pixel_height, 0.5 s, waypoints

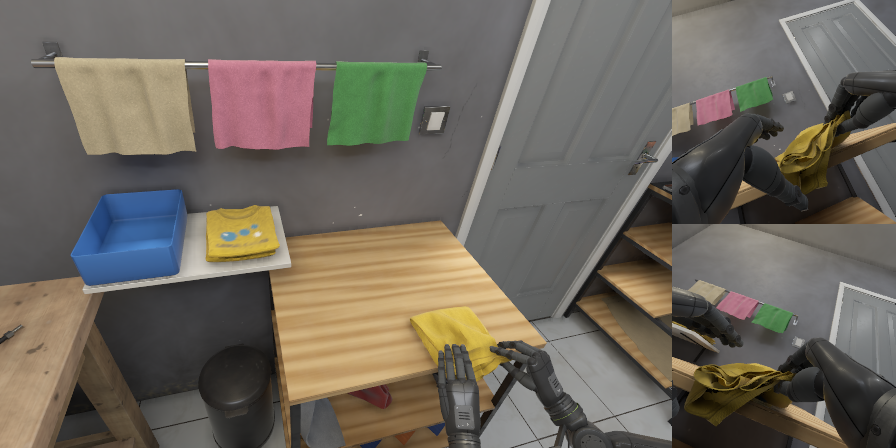R 419 688 483, -61 28 74, -8 -95 30, 0, tips 14 38 126, 22 55 127, 1 50 126, -13 47 121, -28 49 110. L 322 706 439, 19 40 90, 11 90 -42, 96, tips 15 12 123, 21 -106 124, 4 -106 126, -12 -107 122, -28 -103 103. Base. Camera 731, 4 58 81, 100 -6 0

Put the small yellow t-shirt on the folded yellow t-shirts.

R496352043t505536483i497479491m504489494r500500500l500500500 L461376027502500501500t500501500i500500500m500499499r500500500l500498499 B500500500
